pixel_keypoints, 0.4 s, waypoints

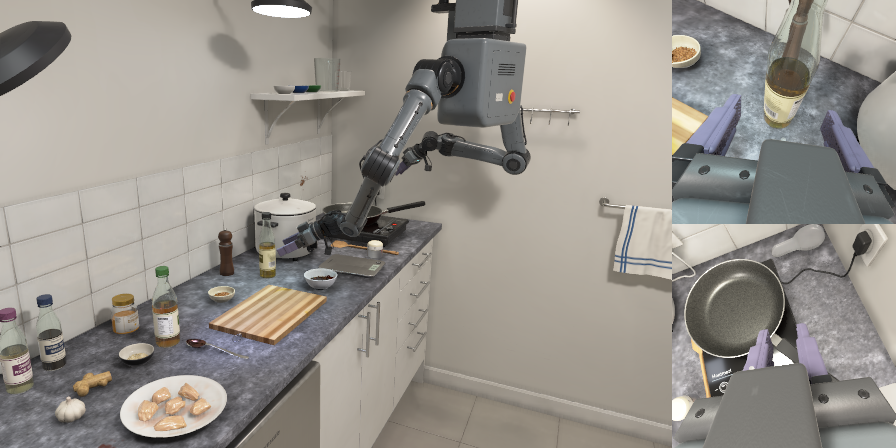R 283 -239 2355, -58 56 59, 59 -22 78, 30. L -184 81 1856, -88 42 21, 10 -27 96, 94. Base. Camera 708, 1 -96 -28

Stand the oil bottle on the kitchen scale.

R579395500 L458525510433538509426553510 B500500500
